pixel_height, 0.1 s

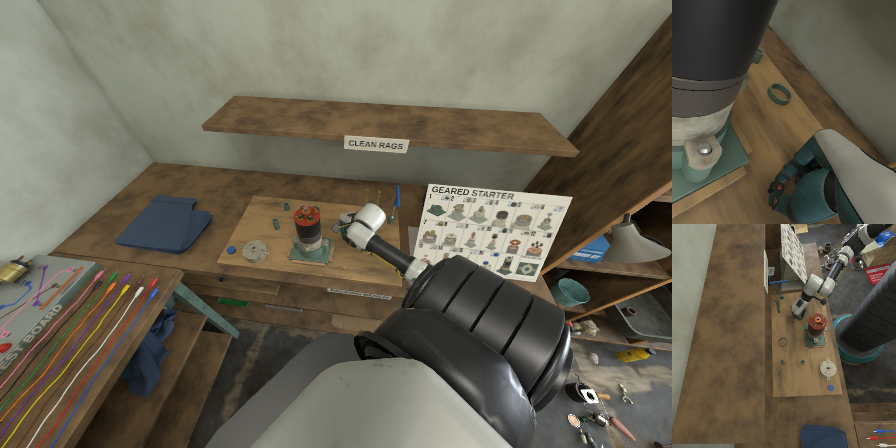R 34 686 526, -7 100 -3, -39 0 92, 2, tips 15 33 125, 16 57 127, 6 44 74, -10 41 65, -22 39 59. Base. Head -43 49. Camera 725, 0 76 65, 100 0 0

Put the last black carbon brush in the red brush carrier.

R344234038500500500498t500507497i501491496m500500498r500500499l501500499 B500500500
